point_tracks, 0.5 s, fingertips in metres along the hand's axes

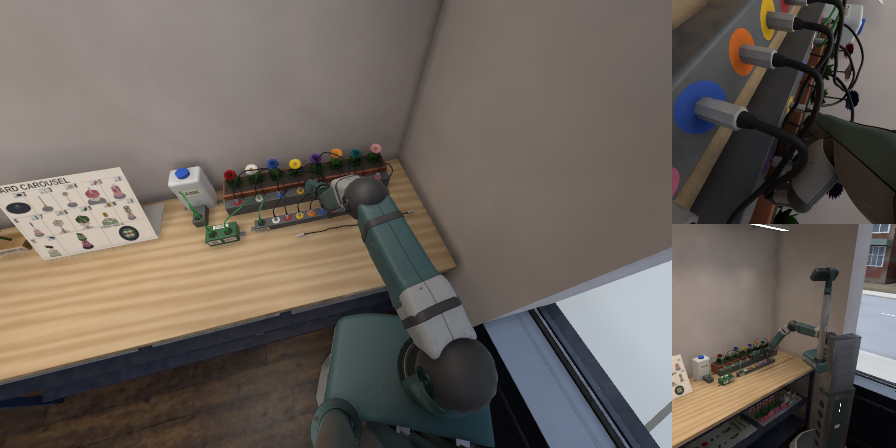R -70 -179 1088, 29 -37 88, -94 -30 18, 13, tips 18 28 106, 17 68 109, 6 44 75. Base. Head 10 57. Camera 893, 0 -54 -84
0: (309.1, 189.3, 0.982)
1: (322.8, 183.6, 1.085)
2: (315.9, 181.6, 1.091)
3 thumb: (0.018, 0.028, 0.106)
4 index: (0.017, 0.068, 0.109)
5 middle: (0.006, 0.044, 0.075)
base: (0.000, 0.000, 0.000)
head: (0.172, 0.998)

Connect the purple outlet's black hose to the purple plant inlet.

0: (309.6, 188.8, 0.983)
1: (322.9, 181.7, 1.084)
2: (316.2, 179.6, 1.089)
3 thumb: (0.018, 0.029, 0.106)
4 index: (0.017, 0.065, 0.107)
5 middle: (0.006, 0.043, 0.074)
